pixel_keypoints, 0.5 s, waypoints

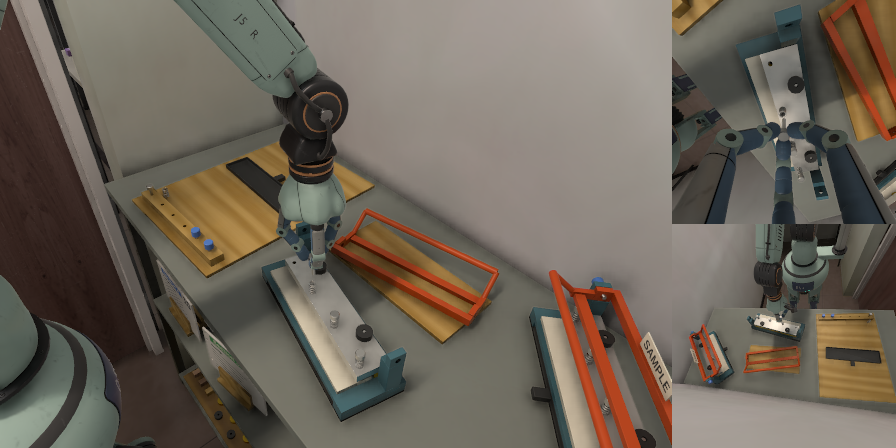R -35 48 701, -2 78 62, 96 19 -22, 10, tips 0 -13 146, 11 6 146, -11 6 146. Base. Camera 614, 3 -78 -63

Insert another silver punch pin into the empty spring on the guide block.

R476472528470561522482565526t500507497i490495495m510493495 B500500500
